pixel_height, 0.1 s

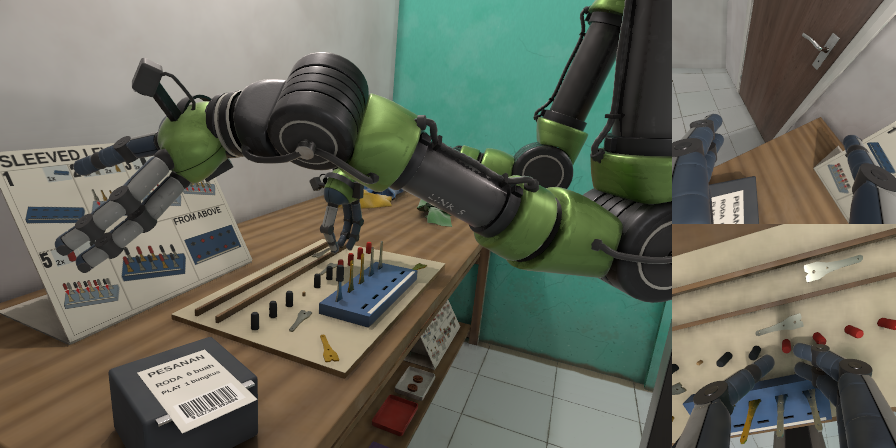R 20 291 904, 0 100 0, 59 0 81, 20, tips 0 -19 146, 12 18 146, -12 18 146. L -229 104 422, -84 50 -19, -39 -32 86, 126, tips 0 75 145, 12 -74 147, -12 -74 147. Base. Camera 364, 1 27 96, 100 -4 0

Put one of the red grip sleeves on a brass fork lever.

R339249058500500500499t500500500i500500500m500500500 L086200260i500500500 B500500500
